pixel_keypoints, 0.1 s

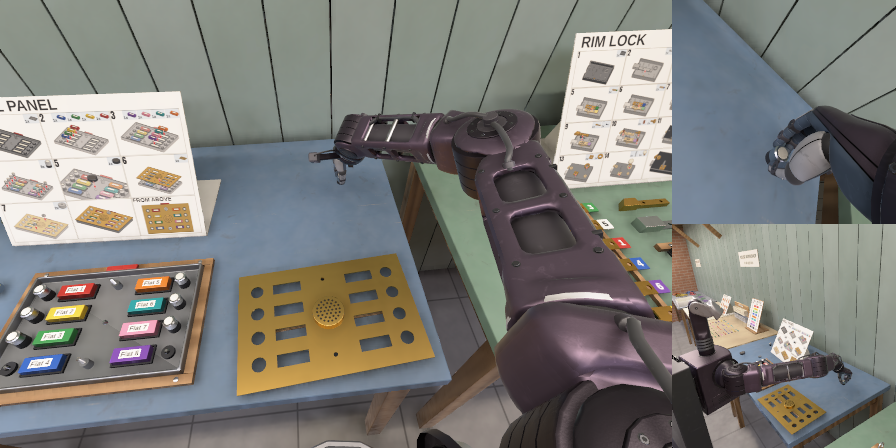R 13 -115 768, 1 65 76, -11 -75 65, 14, tips 13 26 104, 20 53 105, 5 52 105, -9 35 47, -18 35 43. Base. Camera 563, 0 -65 -76

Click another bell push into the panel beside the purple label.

R492372450493442461492434450t501514496i499493498m500494497r500500500l500500500 B500500500
